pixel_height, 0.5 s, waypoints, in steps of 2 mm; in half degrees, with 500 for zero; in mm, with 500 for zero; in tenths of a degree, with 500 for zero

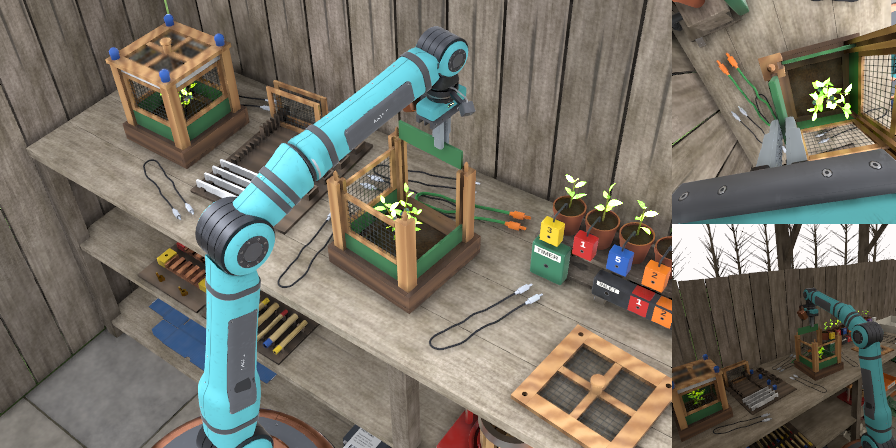R 132 1145 1452, 0 100 0, -71 0 -71, 7. Base. Camera 2298, -6 69 73, 100 9 0

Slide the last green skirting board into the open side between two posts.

R441145570500500500493 B500500500
